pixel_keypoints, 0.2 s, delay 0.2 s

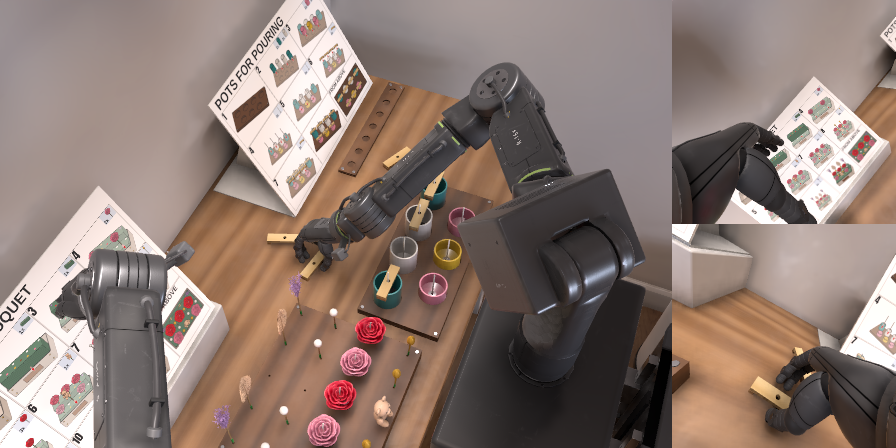R -43 72 1408, -8 72 69, -83 -43 36, 31, tips 12 18 104, 20 61 106, 5 61 105, -8 34 56, -18 33 50. L -272 114 899, 4 59 80, 83 43 -36, 81, tips 13 10 103, 18 -89 104, 3 -90 105, -11 -90 102, -24 -88 86. Base. Camera 1993, -4 -59 -81

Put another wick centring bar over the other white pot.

R481488501486562502468548500t501505500i500494500m500495500r500500500l500500500 L248557500 B500500500
